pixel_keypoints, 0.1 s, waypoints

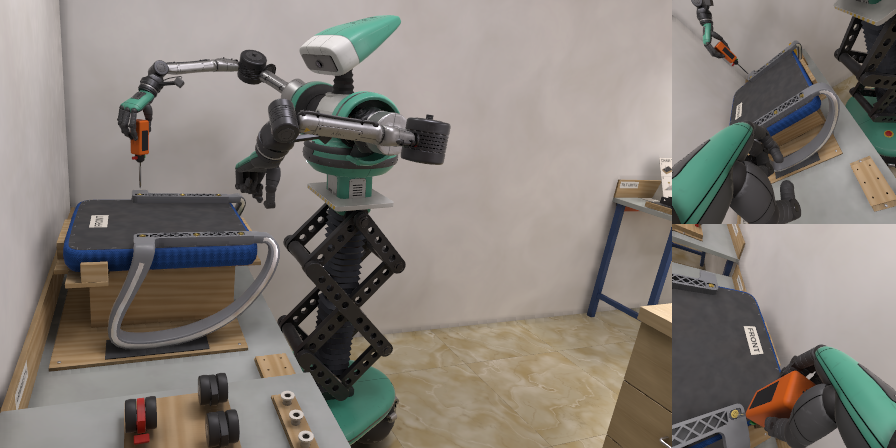R -618 -279 1612, -9 95 30, -40 24 -88, 36, tips 15 17 124, 22 68 126, 5 69 125, -13 63 121, -27 63 110. L -156 -36 1083, -11 95 30, 50 31 -81, 13, tips 17 -27 106, 17 -66 107, 6 -43 74, -10 -41 65, -21 -39 59. Base. Camera 739, 10 -95 -30

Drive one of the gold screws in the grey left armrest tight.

R301313496307370493297372501t502533490i499480493m500489496r500497499l500500500 L429389500430477497423470502t500500500i500500500m500500500l500500499 B500500500
